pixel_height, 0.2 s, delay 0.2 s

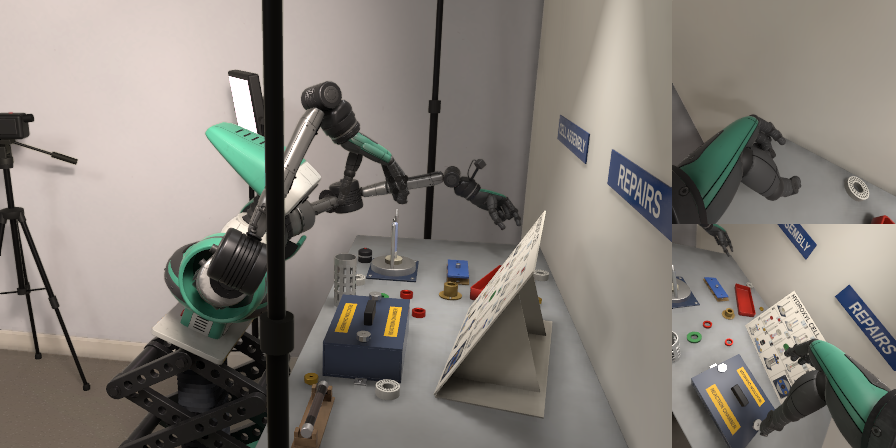R 71 296 1222, 0 100 -1, 96 0 27, 96, tips 15 -12 123, 21 106 124, 4 106 125, -13 107 122, -28 104 102. L 525 521 1837, 41 71 -57, -81 0 -58, 35, tips 15 -12 124, 15 -81 126, 6 -44 74, -10 -40 66, -22 -39 59. Base. Camera 629, 0 28 96, 100 -1 0

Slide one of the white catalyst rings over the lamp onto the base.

R369197332 L520235091500512500501t499501500i500500500m500500500r500500500l500500500 B500500500
